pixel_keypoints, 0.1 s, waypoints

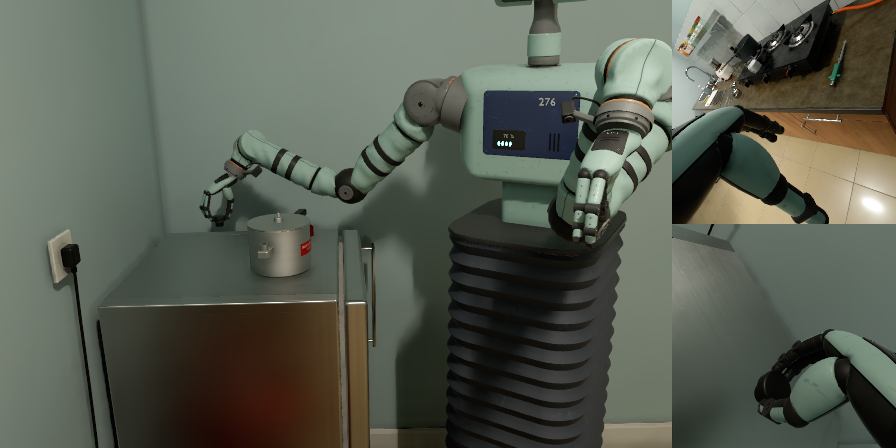R -309 -21 1571, 2 96 28, -95 10 -29, 27, tips 13 19 104, 21 59 105, 6 60 105. L 310 1 717, 3 96 27, 58 -24 78, 81, tips 13 10 103, 18 -89 104, 3 -90 105. Base. Camera 1349, -3 -96 -27

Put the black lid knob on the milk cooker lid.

R397402465406469468395473462t501520494i498490497m499488496 L763352499763486499743517499 B500500501
